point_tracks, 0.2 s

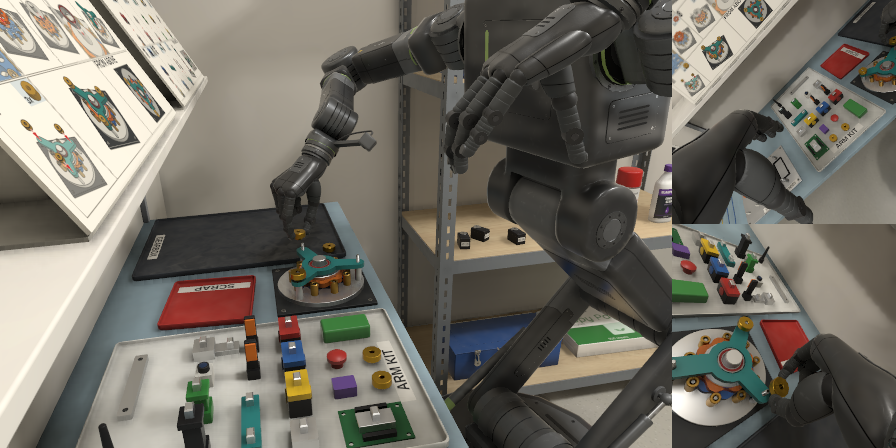R -70 12 950, -3 95 31, -69 20 -70, 11, tips 15 29 124, 16 65 125, 7 45 62, -10 42 56, -22 42 51. L 178 -69 500, 5 92 38, 100 -3 -4, 96, tips 15 12 123, 21 -106 124, 4 -106 125, -13 -107 122, -28 -104 102. Base. Camera 1185, -4 -93 -38
0: (298.5, 166.0, 0.914)
1: (303.9, 227.6, 0.961)
2: (291.5, 231.1, 0.939)
3: (0.015, 0.029, 0.124)
4: (0.016, 0.065, 0.125)
5: (0.007, 0.045, 0.062)
6: (-0.010, 0.042, 0.056)
7: (-0.022, 0.042, 0.051)
10: (527.2, 21.9, 0.454)
11: (575.8, 150.7, 0.497)
12: (456.1, 155.5, 0.502)
13: (0.015, 0.012, 0.123)
14: (0.021, -0.106, 0.124)
15: (0.004, -0.106, 0.125)
16: (-0.013, -0.107, 0.122)
17: (-0.028, -0.104, 0.102)
base: (0.000, 0.000, 0.000)

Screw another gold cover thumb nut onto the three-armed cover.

0: (301.6, 169.3, 0.913)
1: (304.9, 231.4, 0.957)
2: (297.1, 233.7, 0.943)
3: (0.016, 0.039, 0.122)
4: (0.017, 0.056, 0.123)
6: (-0.010, 0.041, 0.057)
7: (-0.022, 0.042, 0.050)
10: (527.0, 22.0, 0.455)
11: (575.7, 150.6, 0.497)
12: (456.1, 155.5, 0.502)
